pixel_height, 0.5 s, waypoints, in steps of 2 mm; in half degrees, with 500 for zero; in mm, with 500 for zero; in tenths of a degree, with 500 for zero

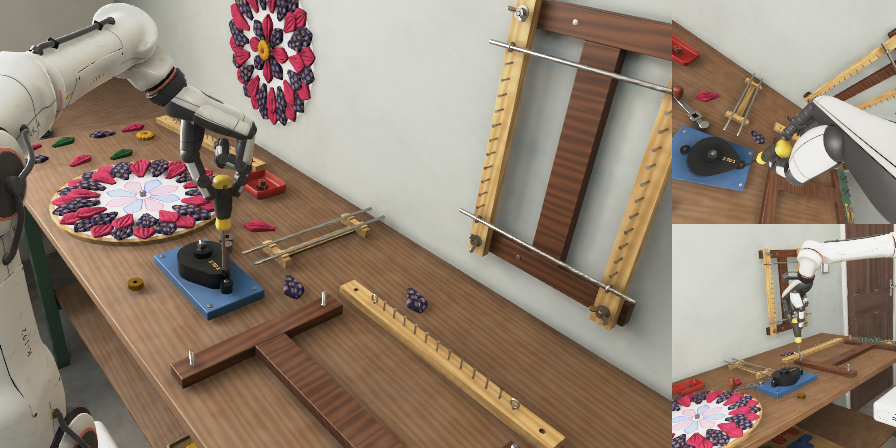R -169 482 929, 5 99 -11, 90 0 44, 12, tips 26 42 176, 26 88 178, 9 64 89, -14 61 79, -31 59 73. Base. Camera 1524, 3 50 86, 100 -5 0

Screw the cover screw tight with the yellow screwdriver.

R223186522503414501488t504537486i502465486m500499501r499500500l501500501 B500500500
